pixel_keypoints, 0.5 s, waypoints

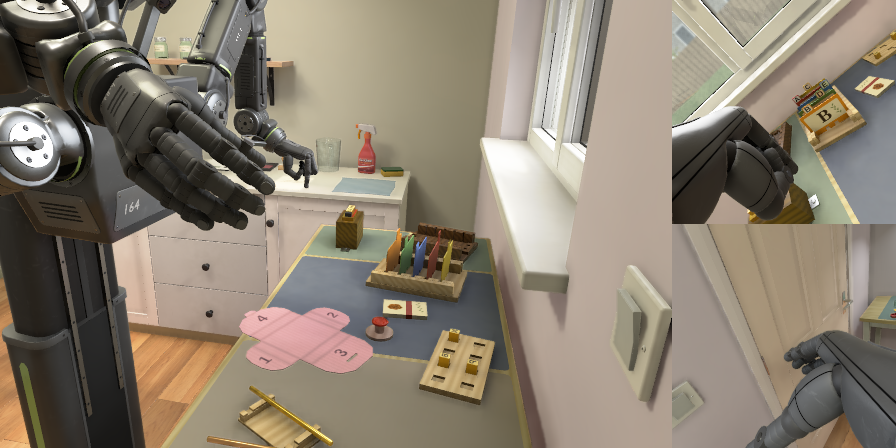R -59 -38 369, 80 51 31, 16 31 -94, 81, tips 13 -10 103, 18 89 104, 3 90 105, -11 90 102, -24 88 86. L -72 -97 1230, 24 94 23, -95 18 27, 0, tips 18 -37 67, 15 -40 104, 5 -36 63, -9 -34 56, -19 -33 50. Base. Camera 513, 1 -94 -34

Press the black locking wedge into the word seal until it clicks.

R260270503415398503417443504 L456366501464440501472438501t500500500i500500500m500500501r500500500l500500500 B500500500
